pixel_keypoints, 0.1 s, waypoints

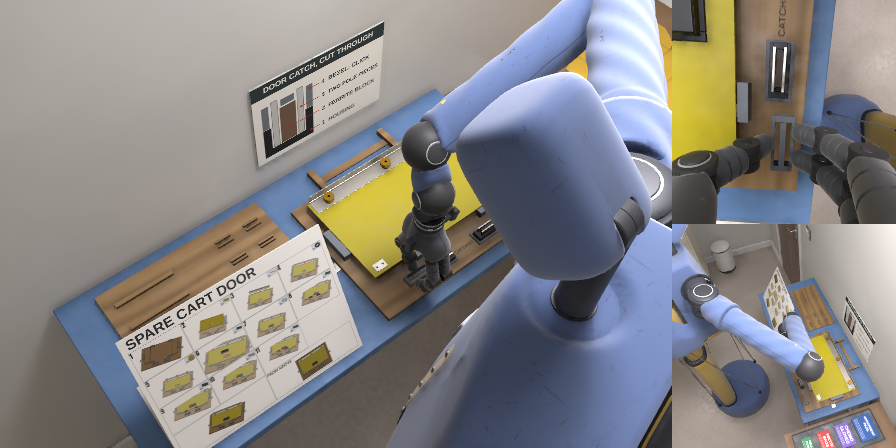R 176 100 1584, -1 58 81, 61 65 -46, 18, tips 0 -22 176, 15 18 177, -15 18 177. Base. Camera 1402, 1 -58 -81

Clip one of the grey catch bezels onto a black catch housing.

R595506499585549497593560501t500523490i500484494m500484494 B500500500
